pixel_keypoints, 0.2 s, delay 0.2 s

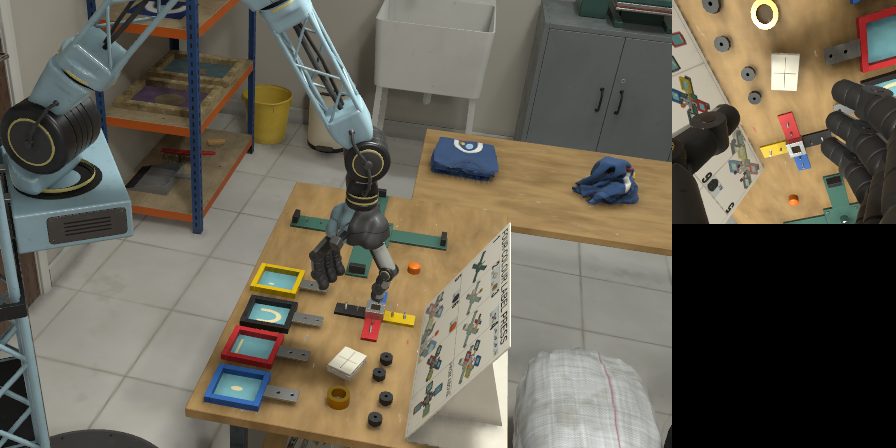R 35 112 1541, -7 86 51, -85 -32 42, 79, tips 0 -53 176, 30 50 178, 0 50 178, -30 50 178. Base. Camera 1117, 7 -85 -52

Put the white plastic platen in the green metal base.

R521531513t500500500i500500500m500500500r500500500 B500500500
